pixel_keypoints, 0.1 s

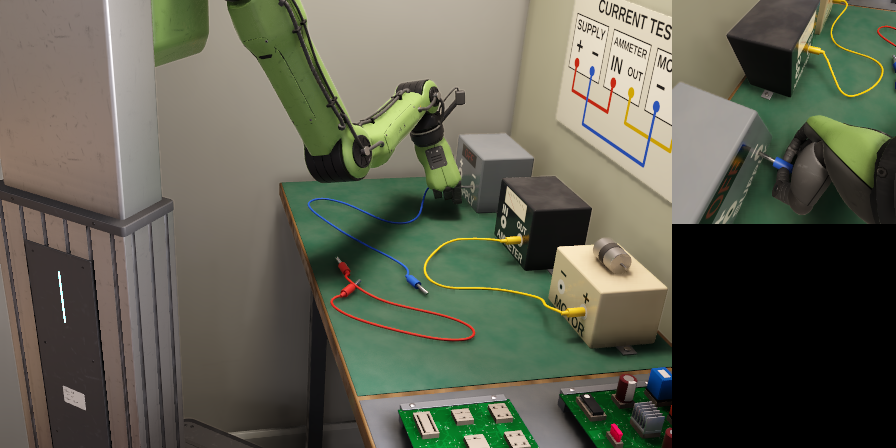R 235 -67 1635, 23 44 87, 22 85 -48, 2, tips 18 34 106, 18 57 107, 7 45 62, -10 43 56. Base. Camera 670, 4 -90 -43

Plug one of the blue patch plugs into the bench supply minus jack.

R609405500615445499617454501t500505498i501494496m500500500r500500500 B500500500
